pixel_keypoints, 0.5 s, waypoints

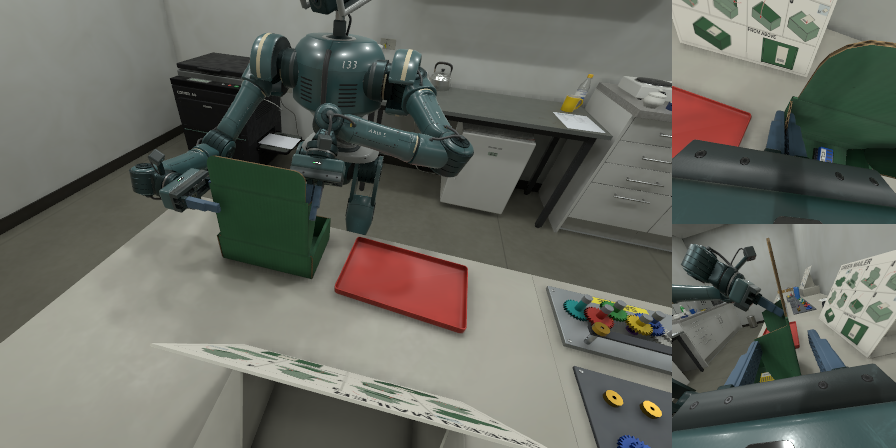R -249 -58 683, 95 23 -20, -30 59 -75, 65. L -56 -20 655, -18 98 -9, -98 -17 12, 2. Base. Camera 1387, 6 -77 -63

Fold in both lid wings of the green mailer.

R343445500391457468386465535 L482406500469485502477487503 B500500500
